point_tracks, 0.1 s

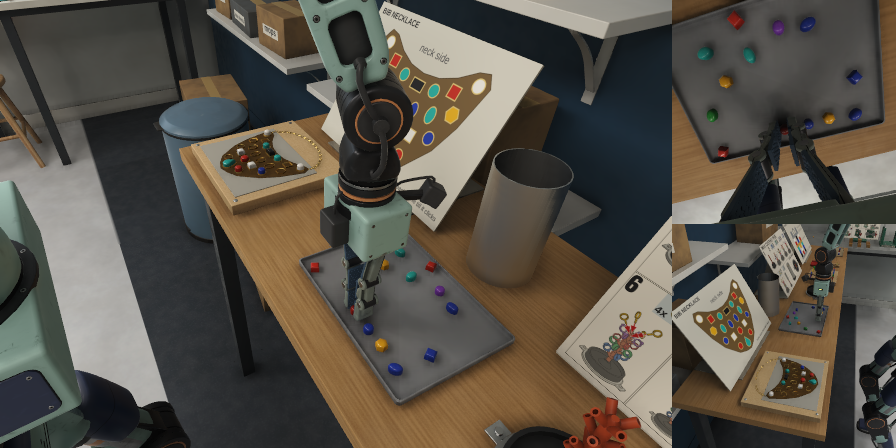R 31 104 603, -2 77 63, 48 56 -67, 12. Base. Camera 489, 2 -77 -63
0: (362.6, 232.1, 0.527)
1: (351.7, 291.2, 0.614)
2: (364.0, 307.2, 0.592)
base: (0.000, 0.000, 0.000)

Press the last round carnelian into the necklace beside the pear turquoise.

0: (363.0, 227.6, 0.522)
1: (354.2, 290.7, 0.605)
2: (361.9, 300.7, 0.592)
